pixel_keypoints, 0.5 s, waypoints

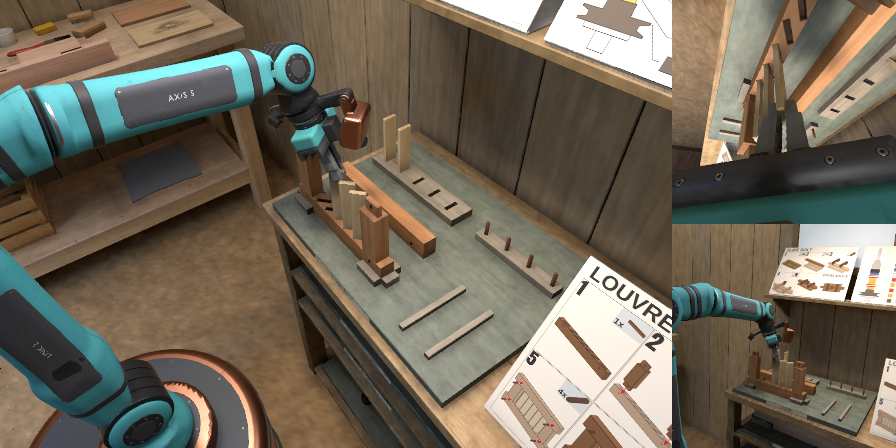R 4 -99 931, 41 72 56, 30 -68 66, 7. Base. Camera 771, -9 -71 -70

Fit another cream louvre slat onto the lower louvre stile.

R474352507500433509503423504 B500500500
